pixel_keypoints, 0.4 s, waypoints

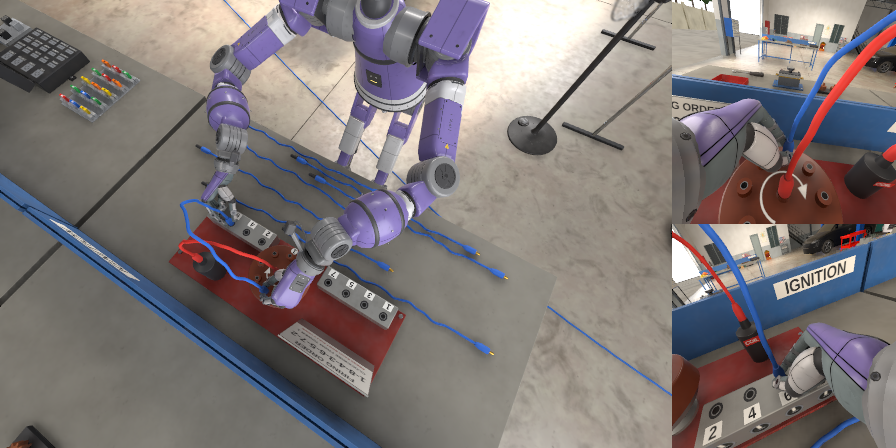R -306 -13 871, 33 86 40, -92 39 -8, 4, tips 17 33 124, 16 58 125, 7 45 63, -10 43 55. L -166 156 728, -64 20 74, 20 -89 41, 2, tips 17 -35 124, 17 -60 126, 7 -45 63, -10 -43 56. Base. Camera 871, -1 -39 -92

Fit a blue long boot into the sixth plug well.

R371432498397487498386493498t501498500i500504500m500500500r500499501 L458592495432587497428605493t500503500i499496500m500500500r500501500 B500500500
